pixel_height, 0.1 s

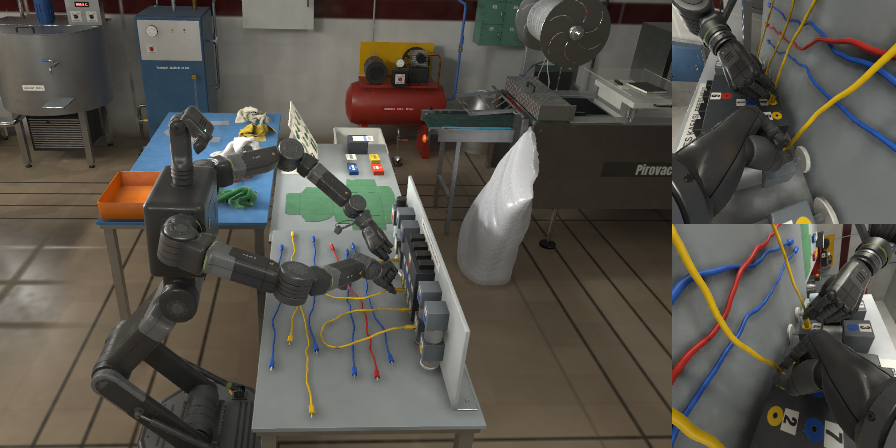R 221 1132 1632, 65 76 2, -3 0 100, 0, tips 17 36 125, 16 55 127, 6 43 71, -10 40 63, -21 39 56. L 213 1115 1793, 65 76 2, -5 1 100, 0, tips 16 -36 125, 16 -55 127, 6 -44 71, -10 -40 63, -21 -39 56. Base. Camera 1181, 1 48 88, 100 -3 0

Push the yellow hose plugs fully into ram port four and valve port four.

R392288050500500500513t498492499i499512498m500500503r500499502l500500502 L387258065500499499514t498509499i498486498m500500502r500500503l500501502 B500500500
